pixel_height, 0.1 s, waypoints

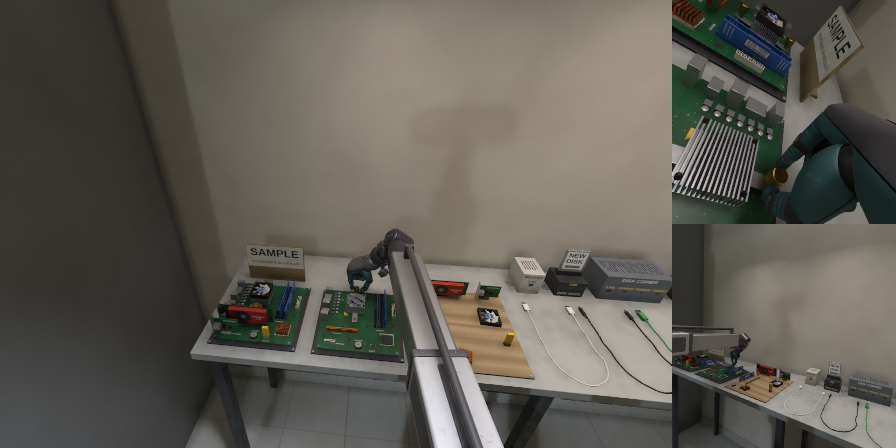R 72 738 808, -1 100 0, -92 -1 40, 4, tips 16 31 122, 16 66 123, 6 35 81, -8 30 74, -17 31 64. Base. Camera 782, 0 52 85, 100 0 0

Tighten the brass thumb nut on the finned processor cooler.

R356286044500500500496t487504500i512496499m500500499r500500499l500500499 B500500500
